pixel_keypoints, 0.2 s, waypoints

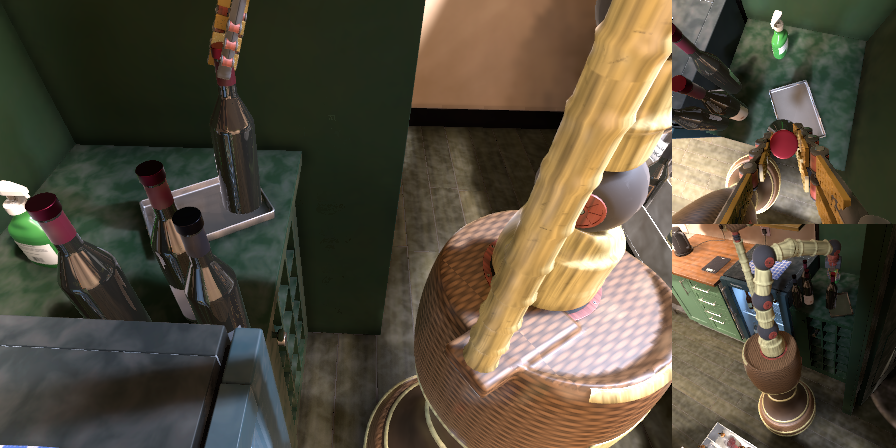R -174 -257 665, -34 73 59, -24 -68 70, 31. Camera 1545, -1 -70 -71

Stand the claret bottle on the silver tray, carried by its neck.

R366140507353266506351248500
